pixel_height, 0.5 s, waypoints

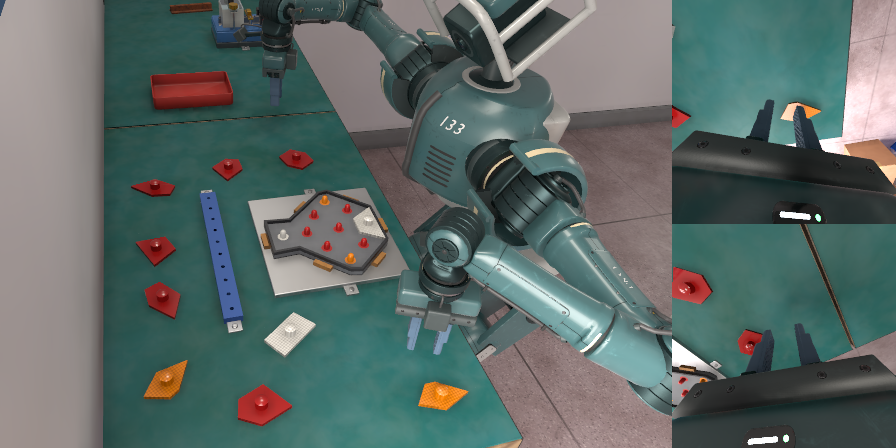R -86 654 1220, 0 100 0, 6 0 100, 30. L 191 684 549, -1 100 -2, 99 0 -15, 28. Base. Camera 762, 5 64 76, 100 -8 0

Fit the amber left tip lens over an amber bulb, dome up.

R275095108500500500500 L445379046502510499500 B500500500
